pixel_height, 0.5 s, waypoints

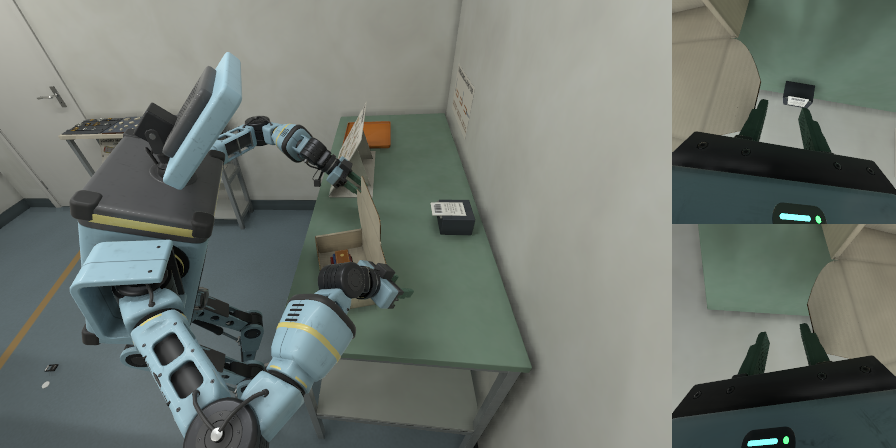R 104 617 487, 65 64 41, -54 0 84, 44. L 37 618 914, 74 64 -22, 28 0 96, 44. Base. Camera 802, -5 64 76, 100 8 0

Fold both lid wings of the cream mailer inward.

R387284185500500500501 L352191183501501501501 B500500500
